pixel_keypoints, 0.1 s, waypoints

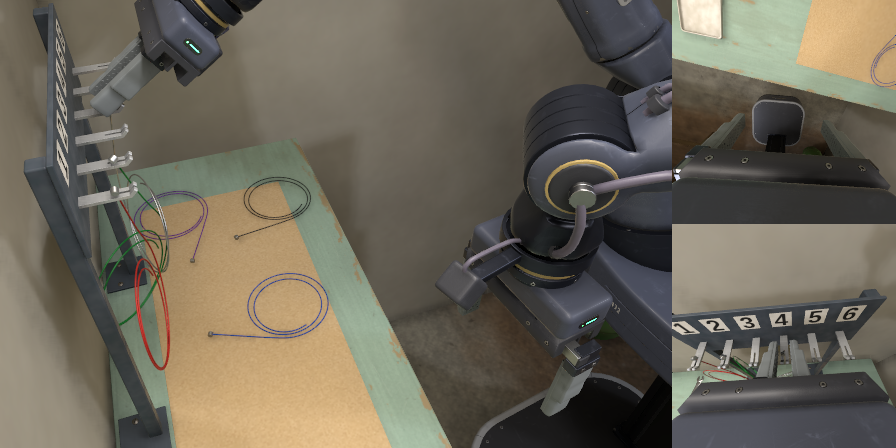R -224 -126 575, -76 61 22, -33 -65 68, 17. L 159 113 540, 1 72 69, -46 -61 64, 110. Camera 671, 0 -72 -69

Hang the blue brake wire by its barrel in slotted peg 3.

R357179498272321501270292501 L702551500629610500721768500
